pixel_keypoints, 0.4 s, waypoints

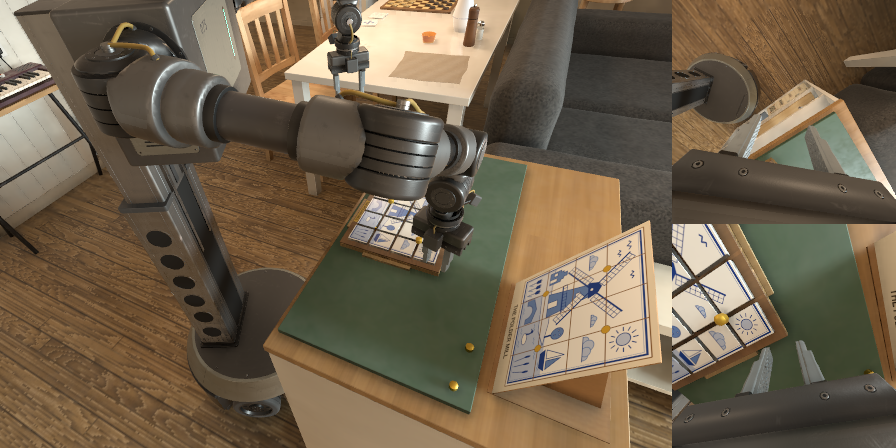R 219 80 831, 7 71 70, 76 42 -50, 34. L 42 -395 1144, 7 72 70, 97 -23 13, 62. Base. Camera 724, -7 -71 -70

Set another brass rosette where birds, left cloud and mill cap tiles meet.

R647606325621650347647674341 L511242500 B500500500
